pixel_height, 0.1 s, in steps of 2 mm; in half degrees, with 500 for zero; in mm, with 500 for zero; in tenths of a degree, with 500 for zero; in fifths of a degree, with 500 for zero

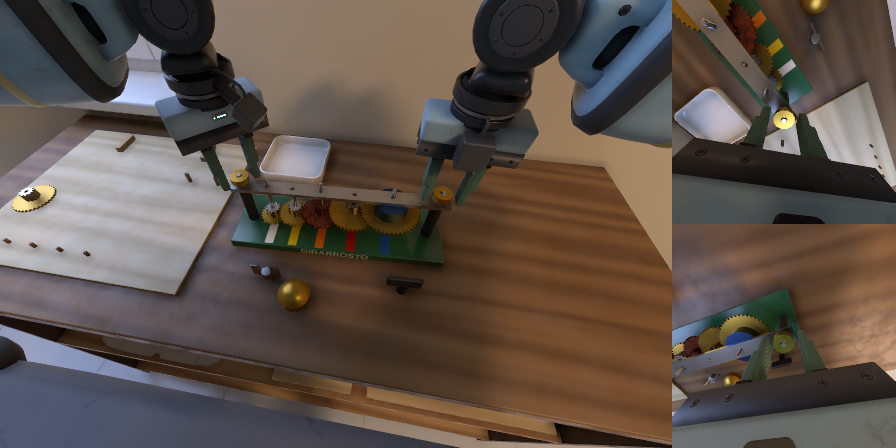R 153 279 270, 0 100 0, 98 0 -22, 37. L -145 278 307, 0 100 0, -83 0 -56, 37. Base. Head 9 52. Camera 1196, 0 79 61, 100 0 0

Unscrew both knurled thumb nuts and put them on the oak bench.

R443191459499557500500 L238174459501556500500 B500500500 E499500
